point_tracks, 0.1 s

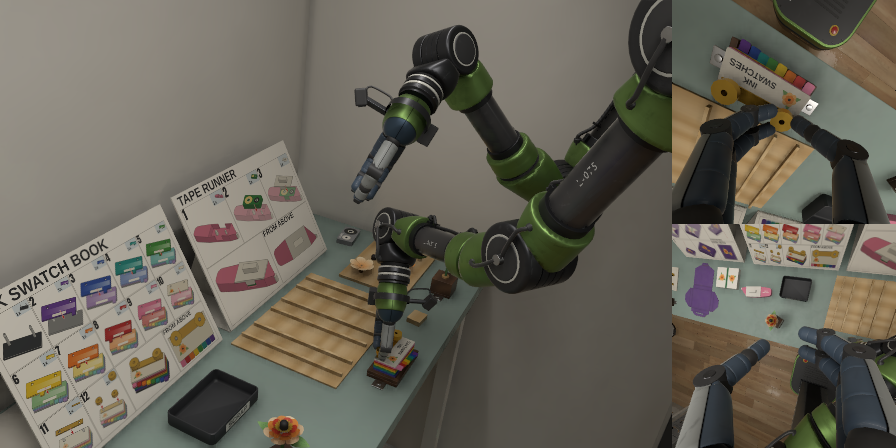R 41 -51 988, -50 82 28, 14 -24 96, 31, tips 0 -24 145, 12 24 147, -12 23 147. L 91 240 1290, -9 88 47, -6 46 -88, 14, tips 0 16 143, 12 -15 145, -12 -16 146. Base. Camera 1675, 9 -88 -46
0: (405.6, 118.1, 0.955)
1: (360.9, 191.9, 0.964)
2: (364.5, 185.5, 1.013)
3: (0.000, -0.024, 0.145)
4: (0.012, 0.024, 0.147)
5: (-0.012, 0.023, 0.147)
10: (390.4, 295.8, 1.234)
11: (382.1, 353.1, 1.275)
12: (382.1, 342.0, 1.306)
13: (0.000, 0.016, 0.143)
14: (0.012, -0.015, 0.145)
15: (-0.012, -0.016, 0.146)
base: (0.000, 0.000, 0.000)

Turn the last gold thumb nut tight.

0: (405.7, 118.1, 0.955)
1: (361.0, 191.9, 0.964)
2: (364.6, 185.4, 1.013)
3: (0.000, -0.024, 0.146)
10: (390.8, 295.2, 1.236)
11: (381.3, 350.2, 1.282)
12: (383.5, 344.2, 1.300)
13: (0.000, -0.002, 0.135)
14: (0.012, -0.003, 0.140)
15: (-0.012, 0.000, 0.140)
